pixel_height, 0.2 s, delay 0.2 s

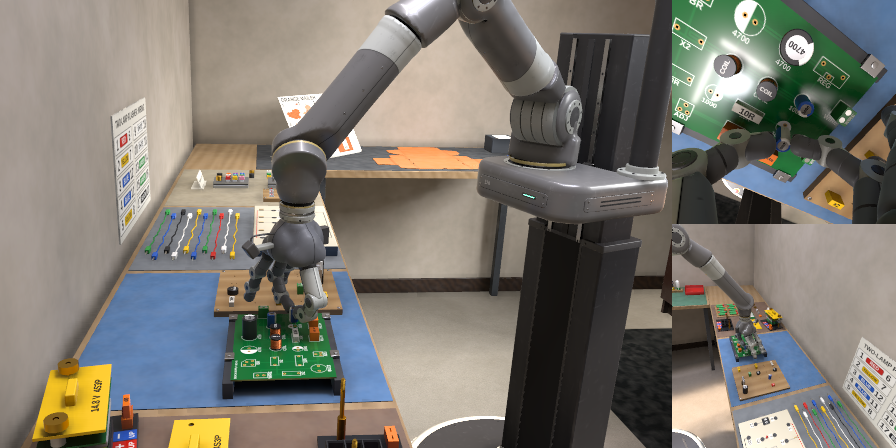R -60 474 1027, -2 100 3, -59 -3 80, 12, tips 0 -20 158, 30 105 171, 0 16 160, -30 105 171. Base. Camera 518, 1 29 96, 100 -3 0

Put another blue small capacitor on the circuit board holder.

R292315038500500500488t500502499i500500500m500496498r500500500 B500500500
